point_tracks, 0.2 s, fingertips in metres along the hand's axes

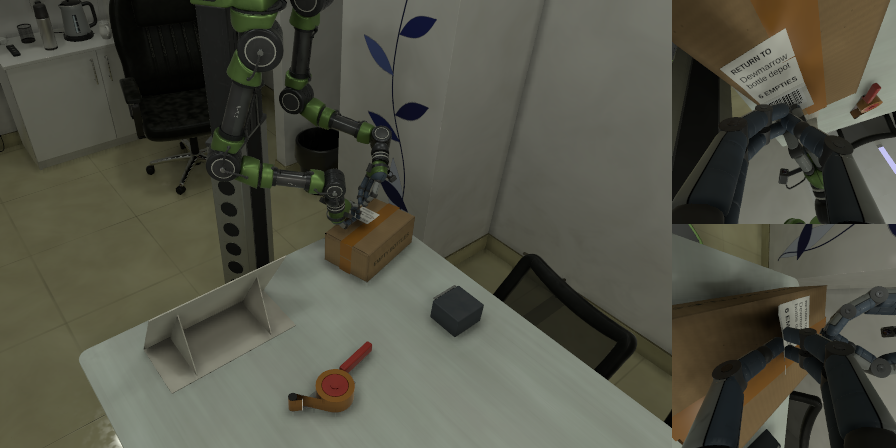R 63 -24 1999, 45 16 88, 43 -90 -5, 0, tips 0 -7 145, 12 6 145, -12 6 146. L 99 -77 2014, -40 91 12, 40 30 -87, 0, tips 0 5 145, 12 -3 146, -12 -4 146. Base. Camera 2131, 2 -78 -62
0: (337.8, 209.7, 1.893)
1: (351.7, 218.7, 1.999)
2: (354.3, 213.5, 1.998)
3 thumb: (0.000, -0.007, 0.145)
4 index: (0.012, 0.006, 0.145)
5 middle: (-0.012, 0.006, 0.146)
10: (377.2, 169.4, 1.999)
11: (364.5, 201.7, 2.005)
12: (362.0, 200.2, 2.022)
13 thumb: (0.000, 0.005, 0.145)
14 index: (0.012, -0.003, 0.146)
15 middle: (-0.012, -0.004, 0.146)
base: (0.000, 0.000, 0.000)

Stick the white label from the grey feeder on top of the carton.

0: (338.0, 210.2, 1.896)
1: (351.5, 220.2, 2.001)
2: (354.1, 215.0, 2.001)
3 thumb: (0.000, -0.001, 0.142)
4 index: (0.012, -0.002, 0.142)
5 middle: (-0.012, -0.002, 0.143)
10: (374.5, 179.1, 2.013)
11: (362.0, 211.1, 2.019)
12: (359.5, 209.6, 2.036)
13 thumb: (0.000, 0.003, 0.144)
14 index: (0.012, -0.001, 0.146)
15 middle: (-0.012, -0.003, 0.146)
